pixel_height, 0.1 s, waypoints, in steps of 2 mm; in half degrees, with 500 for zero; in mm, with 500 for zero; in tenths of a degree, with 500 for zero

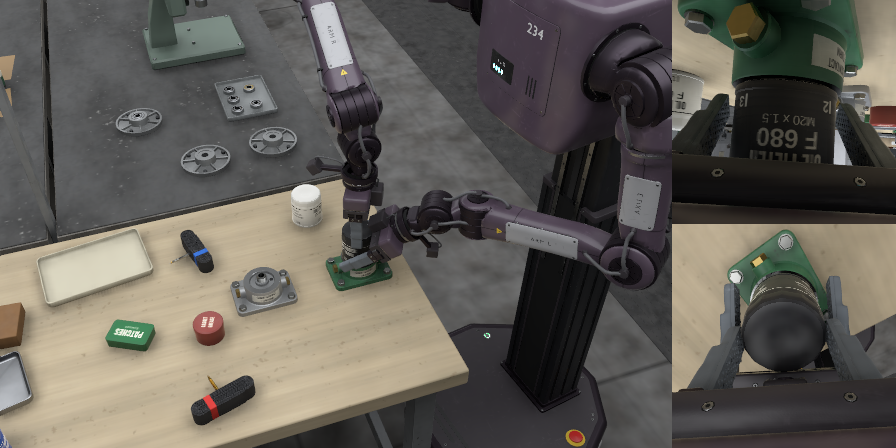R 20 945 1053, 0 100 0, 16 0 99, 67. L 1 1001 1056, -80 59 15, -18 0 -98, 88. Base. Camera 1859, -2 66 75, 100 3 0

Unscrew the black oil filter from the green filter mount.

R357229457500502500491 L354247432500501500500 B500500500
